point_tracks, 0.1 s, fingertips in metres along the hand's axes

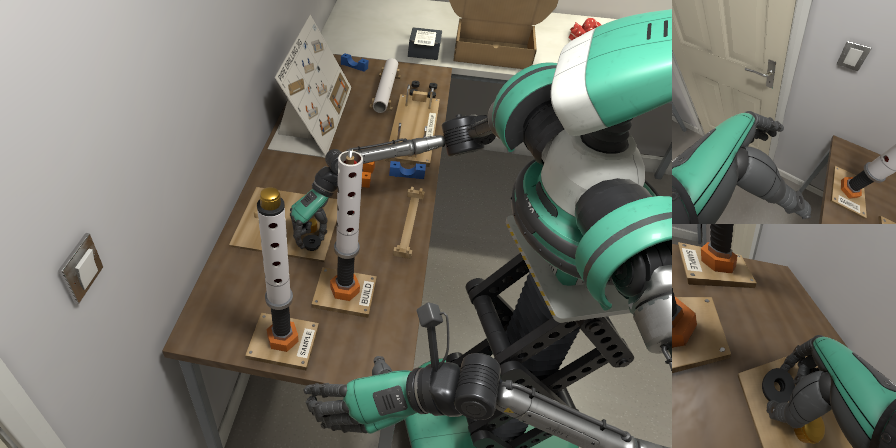R -66 43 1497, 7 80 59, -87 34 -36, 27, tips 15 17 124, 17 73 125, 7 43 71, -10 40 63, -21 39 57. L 16 233 863, -34 5 94, 88 -33 33, 96, tips 15 12 123, 21 -106 124, 4 -106 125, -13 -107 122, -28 -104 102. Base. Camera 1114, 1 -71 -70
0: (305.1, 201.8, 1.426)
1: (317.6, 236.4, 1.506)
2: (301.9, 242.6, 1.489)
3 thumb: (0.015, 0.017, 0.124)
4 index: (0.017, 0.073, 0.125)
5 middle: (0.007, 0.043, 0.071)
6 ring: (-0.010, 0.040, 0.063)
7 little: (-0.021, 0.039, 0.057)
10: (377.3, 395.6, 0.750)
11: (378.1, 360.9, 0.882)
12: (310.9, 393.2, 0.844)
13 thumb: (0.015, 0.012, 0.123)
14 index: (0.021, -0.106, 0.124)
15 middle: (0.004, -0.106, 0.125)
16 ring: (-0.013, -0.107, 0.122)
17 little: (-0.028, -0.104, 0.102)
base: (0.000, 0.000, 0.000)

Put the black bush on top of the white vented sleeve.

0: (305.0, 201.0, 1.425)
1: (315.0, 236.7, 1.501)
2: (304.4, 240.9, 1.490)
3 thumb: (0.018, 0.053, 0.112)
4 index: (0.020, 0.038, 0.112)
5 middle: (0.007, 0.043, 0.069)
6 ring: (-0.010, 0.040, 0.061)
7 little: (-0.020, 0.039, 0.055)
10: (377.4, 395.6, 0.750)
11: (378.2, 360.9, 0.882)
12: (311.0, 393.2, 0.844)
